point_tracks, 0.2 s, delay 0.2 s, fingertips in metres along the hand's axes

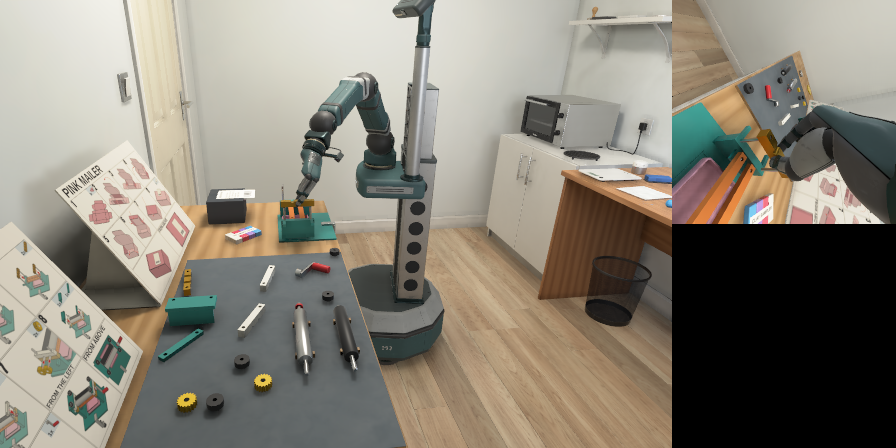R -103 -65 1194, -46 85 24, 13 33 -93, 1, tips 16 36 123, 17 58 125, 7 45 63. Base. Camera 527, 1 -92 -39
0: (317.1, 160.5, 1.165)
1: (297.3, 198.3, 1.203)
2: (297.7, 200.4, 1.184)
3 thumb: (0.016, 0.036, 0.123)
4 index: (0.017, 0.058, 0.125)
5 middle: (0.007, 0.045, 0.063)
base: (0.000, 0.000, 0.000)

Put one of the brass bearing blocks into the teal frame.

0: (317.4, 170.9, 1.176)
1: (297.8, 208.0, 1.215)
2: (298.2, 210.3, 1.196)
3 thumb: (0.020, 0.062, 0.112)
4 index: (0.021, 0.032, 0.113)
